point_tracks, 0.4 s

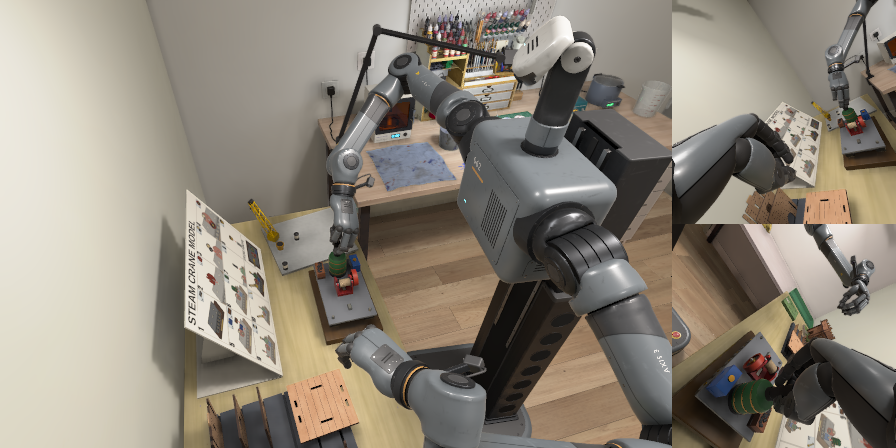R 8 58 1093, -32 79 53, 26 61 -75, 12, tips 14 31 123, 24 58 124, 6 61 124, -14 43 56. L 49 233 709, -23 45 86, 64 74 -22, 4, tips 17 -36 124, 24 -57 124, 6 -56 125, -13 -57 121. Base. Camera 948, -1 -74 -68
0: (353.1, 208.8, 1.029)
1: (336.4, 240.9, 1.105)
2: (339.5, 248.6, 1.081)
3: (0.014, 0.031, 0.123)
4: (0.024, 0.058, 0.124)
5: (0.006, 0.061, 0.124)
6: (-0.014, 0.043, 0.056)
10: (386.8, 342.8, 0.606)
11: (367.6, 361.9, 0.707)
12: (358.8, 350.9, 0.712)
13: (0.017, -0.036, 0.124)
14: (0.024, -0.057, 0.124)
15: (0.006, -0.056, 0.125)
16: (-0.013, -0.057, 0.121)
base: (0.000, 0.000, 0.000)

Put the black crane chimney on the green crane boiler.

0: (352.4, 208.0, 1.027)
1: (335.0, 238.5, 1.108)
2: (339.6, 249.7, 1.073)
3: (0.016, 0.024, 0.123)
4: (0.026, 0.069, 0.124)
5: (0.006, 0.067, 0.124)
6: (-0.014, 0.042, 0.061)
10: (386.4, 342.8, 0.606)
11: (367.4, 362.0, 0.707)
12: (358.5, 350.9, 0.712)
13: (0.017, -0.036, 0.123)
14: (0.024, -0.056, 0.124)
15: (0.006, -0.057, 0.125)
16: (-0.014, -0.058, 0.121)
